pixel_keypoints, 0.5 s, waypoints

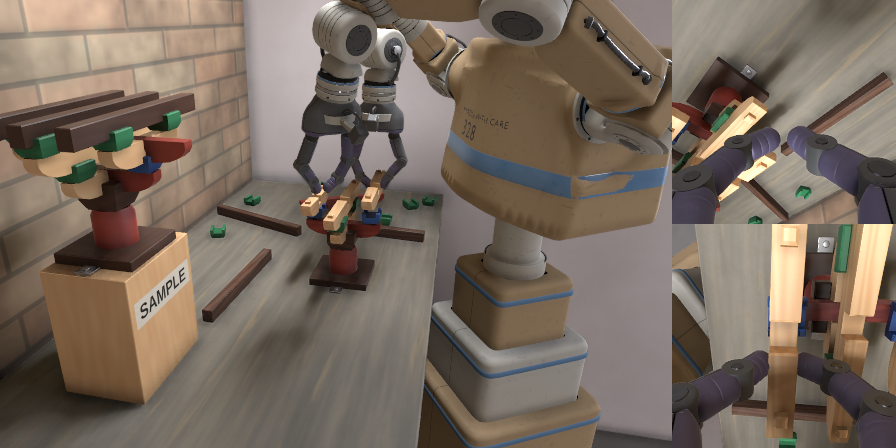R 74 -80 981, -1 93 38, -97 -10 22, 12, tips 0 -15 145, 0 13 146. L -21 -62 826, -14 81 57, -86 19 -48, 4, tips 0 10 146, 0 -10 147. Base. Camera 487, 1 -93 -37

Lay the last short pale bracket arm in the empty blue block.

R540344504543440505532438502t500525487i500463476 L496334500480442501491438499t500500500i500500500
